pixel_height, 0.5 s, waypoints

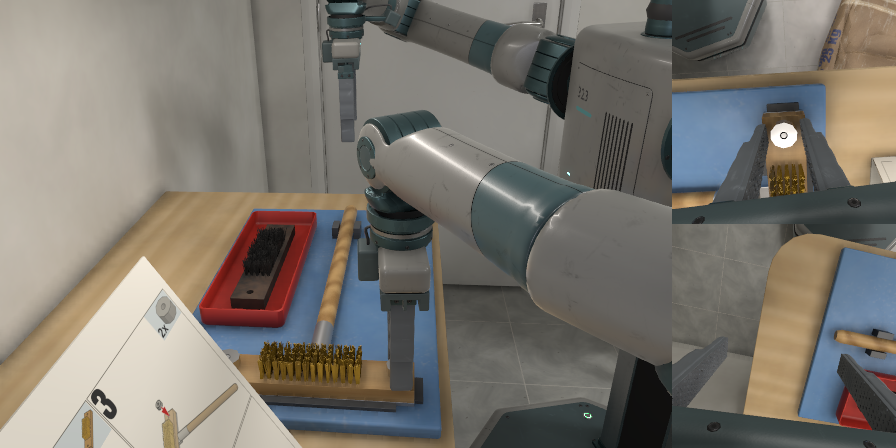R 14 337 1123, 0 100 0, -6 0 -100, 128. L 57 448 539, 0 100 0, -3 0 -100, 38. Camera 505, -2 44 90, 100 4 0

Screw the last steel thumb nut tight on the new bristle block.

R348123169 L399364057500358500500
